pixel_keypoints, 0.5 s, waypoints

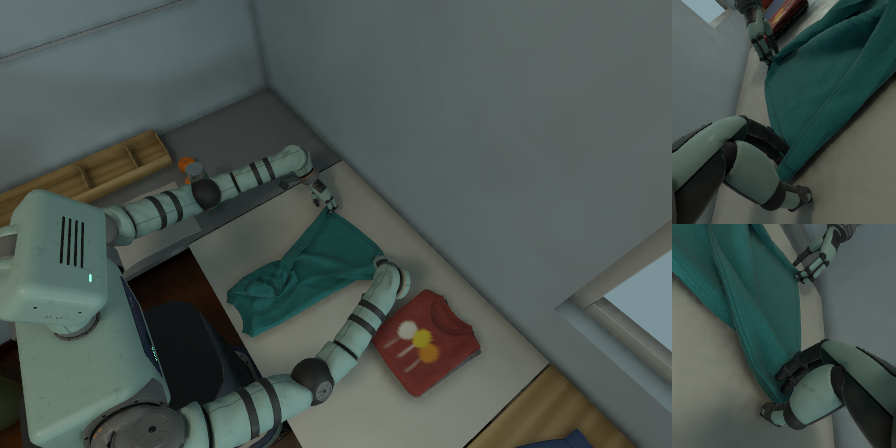R 142 149 1060, 26 48 84, -25 -81 54, 24, tips 13 21 105, 17 61 106, 4 55 105. L -40 -54 1200, 5 54 84, -83 -44 33, 35, tips 13 -13 105, 18 -61 105, 3 -61 106. Base. Camera 980, -3 -56 -83

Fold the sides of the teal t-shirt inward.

R540550504549581507545569499t500507500i501491499m500491500 L484441500483471497492478503t500490500i500510500m500511500
